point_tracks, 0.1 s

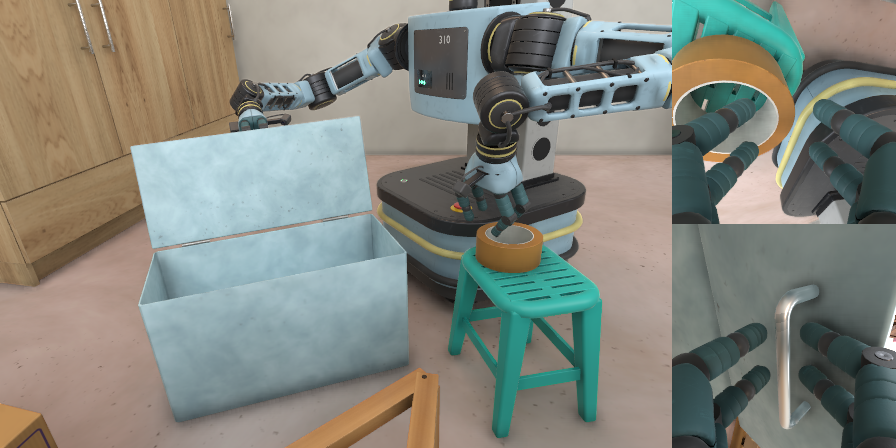R -165 -148 952, 25 75 -62, 2 -64 -77, 22, tips 19 -19 131, 19 19 131, -19 19 131, -19 -19 131. L 270 -13 771, 17 72 67, -61 -46 64, 40, tips 19 28 131, 19 -28 131, -19 -28 131, -19 28 131. Camera 640, -8 -91 -40
0: (251.3, 121.4, 1.026)
1: (259.8, 162.2, 0.969)
2: (257.7, 147.4, 0.936)
3: (0.019, -0.019, 0.131)
4: (0.019, 0.019, 0.131)
5: (-0.019, 0.019, 0.131)
6: (-0.019, -0.019, 0.131)
10: (493.7, 159.5, 0.690)
11: (474.7, 208.1, 0.790)
12: (503.1, 223.2, 0.752)
13: (0.019, 0.028, 0.131)
14: (0.019, -0.028, 0.131)
15: (-0.019, -0.028, 0.131)
16: (-0.019, 0.028, 0.131)

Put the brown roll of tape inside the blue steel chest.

0: (251.4, 121.4, 1.026)
1: (259.8, 162.2, 0.969)
2: (257.7, 147.4, 0.936)
10: (493.8, 175.2, 0.704)
11: (476.1, 223.2, 0.799)
12: (500.2, 236.5, 0.766)
13: (0.019, 0.024, 0.131)
14: (0.019, -0.023, 0.131)
15: (-0.019, -0.023, 0.131)
16: (-0.019, 0.022, 0.130)
